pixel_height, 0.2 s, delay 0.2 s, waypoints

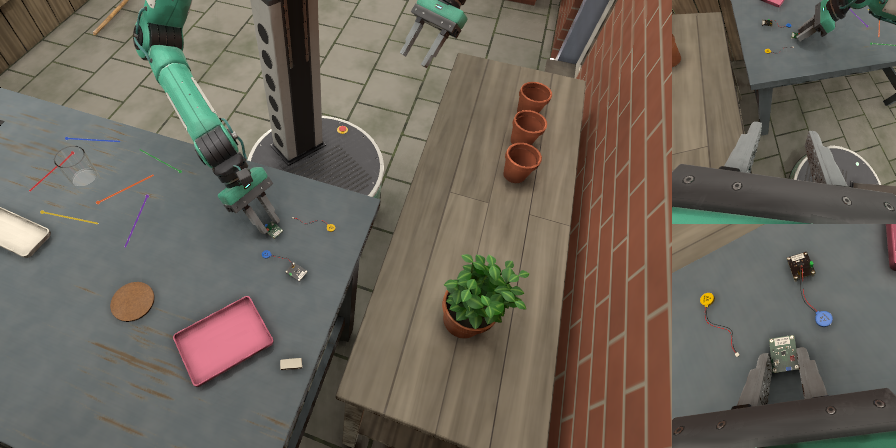R -157 883 582, 47 77 -43, -67 0 -74, 29. L 183 658 891, -48 71 -51, -73 0 69, 50. Camera 902, 0 84 55, 100 0 0

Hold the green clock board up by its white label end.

R266214054500500500492 L415055245
